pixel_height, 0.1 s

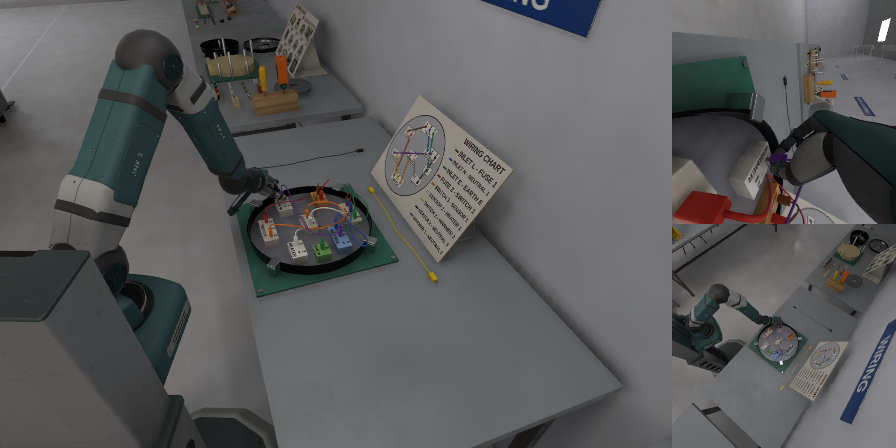R -161 697 961, 62 74 25, -32 -5 95, 0, tips 15 38 124, 19 59 126, 7 45 63. Base. Camera 766, 0 65 76, 100 0 0

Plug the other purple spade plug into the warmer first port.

R281195064504503503500t504519492i500478490 B500500500
